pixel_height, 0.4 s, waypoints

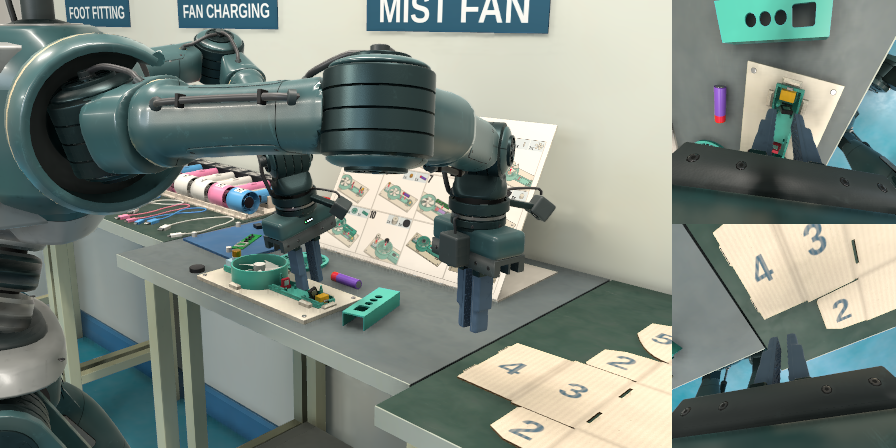R 165 354 826, 0 100 0, 52 0 -86, 10. L -45 404 1111, 14 98 14, -70 20 -68, 21. Base. Camera 452, 0 27 96, 100 0 0

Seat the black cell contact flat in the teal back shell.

R472318098 L305279045514500484500 B500500500
